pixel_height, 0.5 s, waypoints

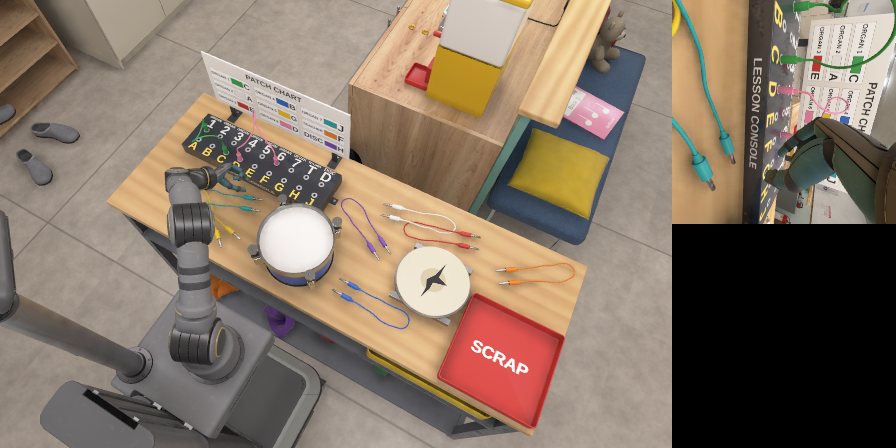R -278 1167 725, 70 70 -14, 20 0 98, 13, tips 12 22 105, 13 57 106, 5 37 63. Base. Camera 1259, 0 89 45, 100 0 0

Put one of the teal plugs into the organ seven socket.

R247196011500499501499t500500500i500500500m500500500 B500500500
